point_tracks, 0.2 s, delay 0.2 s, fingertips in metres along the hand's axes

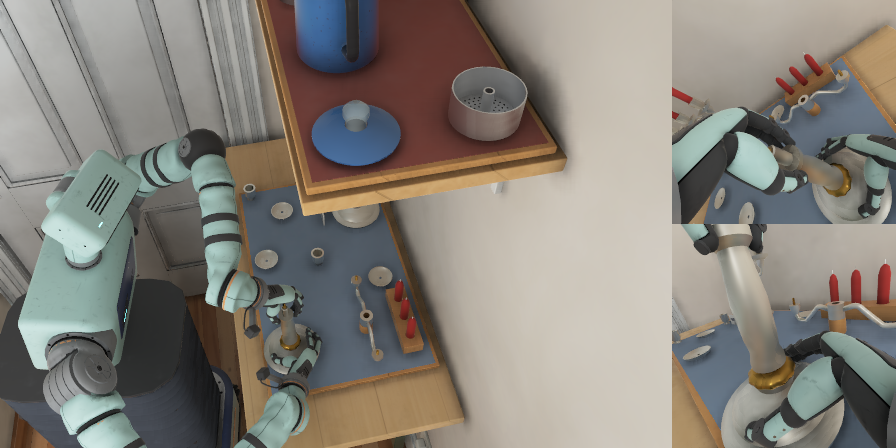R -101 276 1371, -44 -25 86, 83 -49 28, 81, tips 13 -7 102, 20 89 104, 5 90 105. L -106 193 1267, 3 63 78, -83 46 -33, 28, tips 13 -19 105, 20 -59 105, 5 -61 105. Base. Camera 1273, -3 -63 -78
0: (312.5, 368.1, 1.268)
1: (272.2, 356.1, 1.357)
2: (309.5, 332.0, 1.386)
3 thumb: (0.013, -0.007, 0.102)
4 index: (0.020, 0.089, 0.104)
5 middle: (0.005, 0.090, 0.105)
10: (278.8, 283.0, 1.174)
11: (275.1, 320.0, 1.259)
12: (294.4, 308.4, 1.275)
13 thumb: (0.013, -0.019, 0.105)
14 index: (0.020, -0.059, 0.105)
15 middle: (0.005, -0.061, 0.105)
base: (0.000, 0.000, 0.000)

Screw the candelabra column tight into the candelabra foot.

0: (312.7, 368.5, 1.269)
1: (272.4, 356.5, 1.358)
2: (309.6, 332.5, 1.387)
3 thumb: (0.009, -0.005, 0.102)
4 index: (0.020, 0.089, 0.105)
5 middle: (0.004, 0.087, 0.106)
10: (279.2, 283.4, 1.174)
11: (277.2, 314.8, 1.268)
12: (292.0, 313.9, 1.268)
13 thumb: (0.013, -0.027, 0.103)
14 index: (0.019, -0.051, 0.105)
15 middle: (0.005, -0.056, 0.104)
